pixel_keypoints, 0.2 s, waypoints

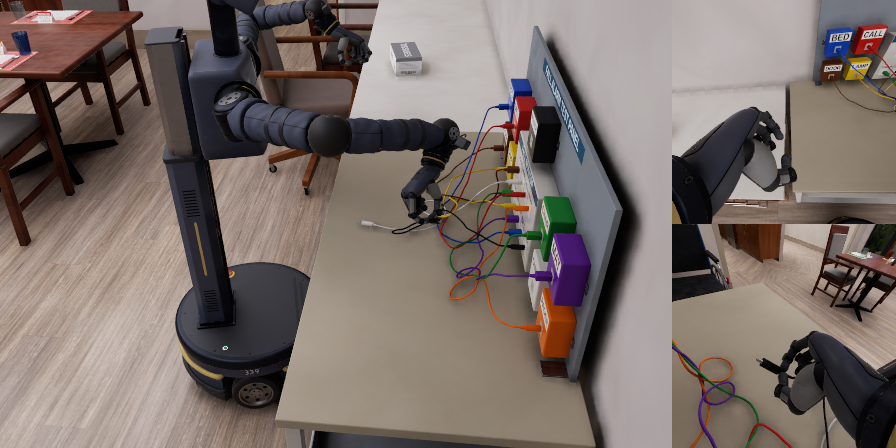R 217 0 1443, 24 96 15, -90 28 -33, 0, tips 18 36 107, 20 51 108, 7 45 63, -10 42 56, -22 42 51. L 65 -515 1995, 13 99 9, -98 14 -14, 13, tips 17 -27 107, 17 -67 107, 6 -43 74, -10 -40 66, -21 -39 59. Base. Camera 941, -4 -82 -57

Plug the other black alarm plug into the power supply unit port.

R591398489609467500600472495t501506497i500494496m500500500r500500501l500500500 L514208500515265500522263500t500500500i500500500m500500500l500501499 B500500500
